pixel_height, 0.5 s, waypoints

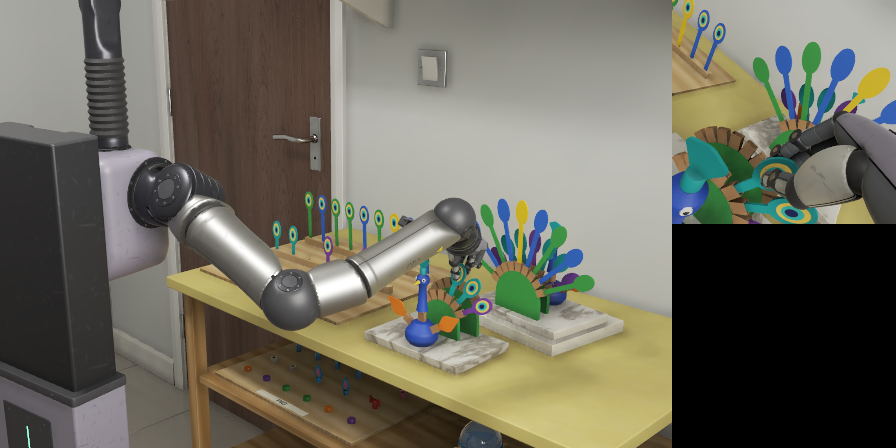R 214 515 1494, -11 93 35, 61 -21 76, 0, tips 13 36 104, 20 45 105, 5 43 105, -8 36 46. Base. Camera 660, 0 27 96, 100 1 0

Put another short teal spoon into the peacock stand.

R458272146499500501501t500504498i500498499m500498499r500500500 B500500500
